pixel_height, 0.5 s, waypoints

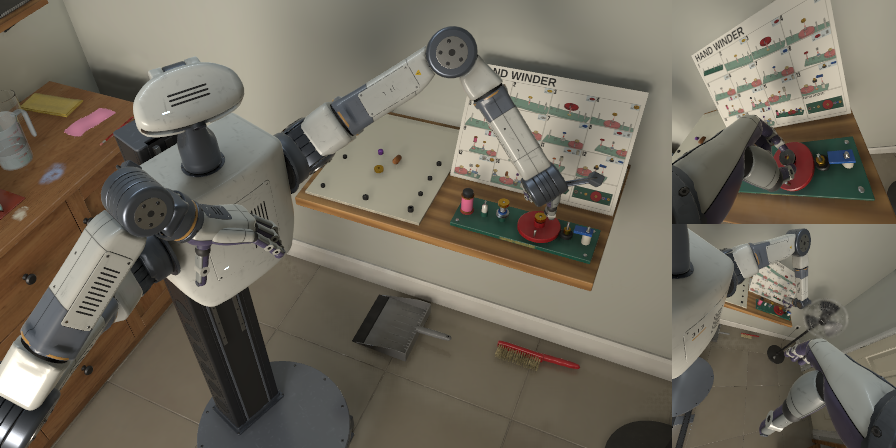R -219 728 679, -1 100 0, 83 0 56, 96, tips 15 -12 123, 21 106 124, 4 106 125, -13 107 122, -28 104 102. L 396 1086 1110, 20 98 5, -8 6 -99, 8, tips 15 -31 124, 16 -64 124, 7 -45 63, -10 -43 56, -22 -42 51. Base. Camera 1186, -6 70 71, 100 9 0

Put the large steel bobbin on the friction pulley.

R235260458500500500500 L568216079497500493492t501489497i502510497m500500500r500501500l501500500 B500500500
